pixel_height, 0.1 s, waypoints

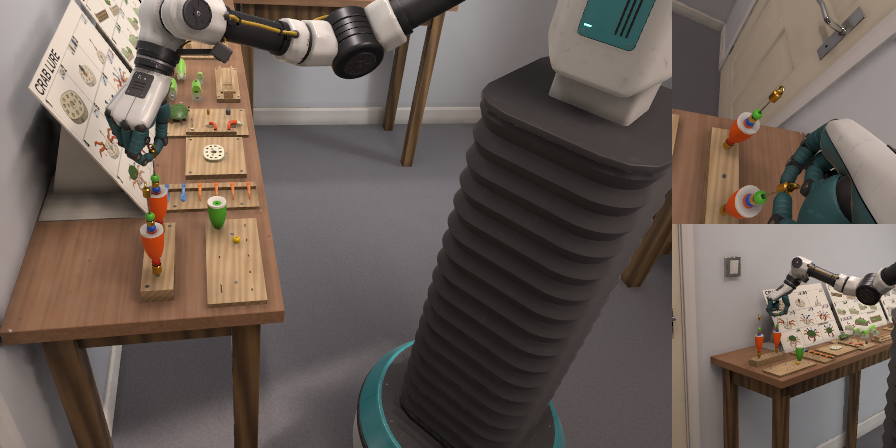R -247 510 765, -1 100 1, -32 0 -95, 0, tips 17 35 106, 19 56 107, 7 44 67, -10 40 60, -21 40 54. Base. Camera 691, 6 62 78, 100 -10 0

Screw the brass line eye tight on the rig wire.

R151159181500590500500t501506497i501494497m500500497r500501497l500501498 B500500500
